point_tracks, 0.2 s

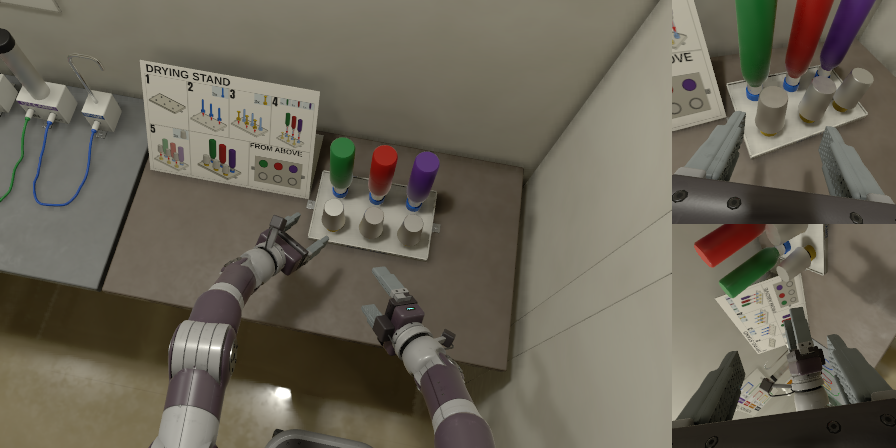R 75 129 1122, -41 -54 74, -19 84 50, 80. L -60 16 1287, 54 -39 75, 76 61 -23, 72. Base. Camera 2193, 2 -37 -93
0: (406.2, 333.7, 1.033)
1: (380.8, 269.8, 1.097)
2: (368.7, 311.4, 1.147)
10: (273.4, 253.6, 1.197)
11: (323.5, 243.3, 1.276)
12: (291.9, 217.2, 1.298)
base: (0.000, 0.000, 0.000)

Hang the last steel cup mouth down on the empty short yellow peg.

done
